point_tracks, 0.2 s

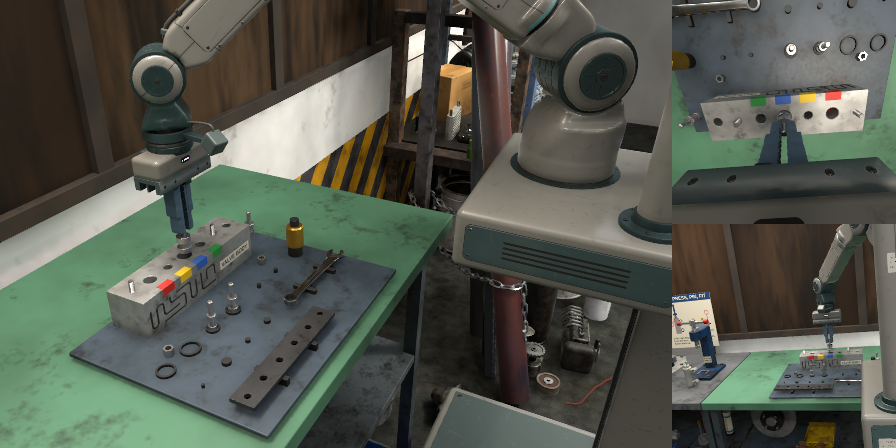R -231 -2 900, 1 88 47, -45 43 -78, 7. Base. Camera 556, 0 -88 -47
0: (169.4, 146.5, 0.843)
1: (186.6, 218.2, 0.911)
2: (175.0, 225.8, 0.890)
base: (0.000, 0.000, 0.000)

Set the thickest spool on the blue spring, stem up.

0: (169.3, 148.1, 0.845)
1: (184.7, 220.6, 0.909)
2: (176.0, 226.3, 0.894)
